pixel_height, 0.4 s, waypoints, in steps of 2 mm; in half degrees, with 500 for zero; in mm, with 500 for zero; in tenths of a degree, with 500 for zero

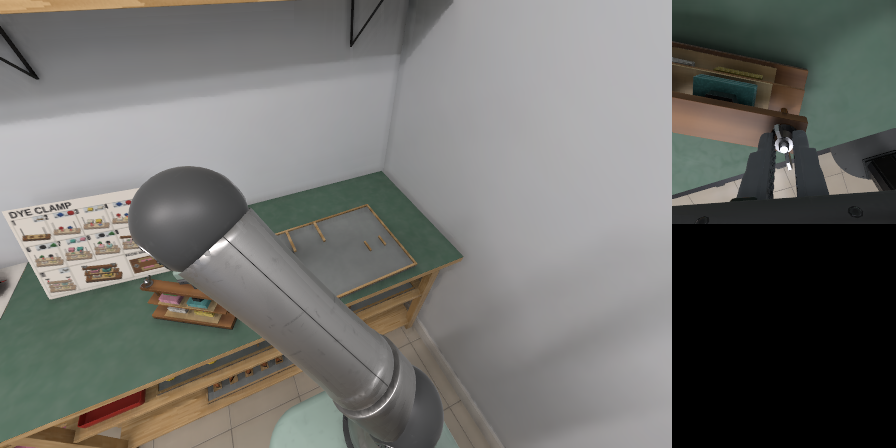R -330 635 371, 0 100 -1, 99 0 15, 14. Base. Camera 1550, 0 71 70, 100 0 0

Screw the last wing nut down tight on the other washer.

R214288457500606500486 B500500500
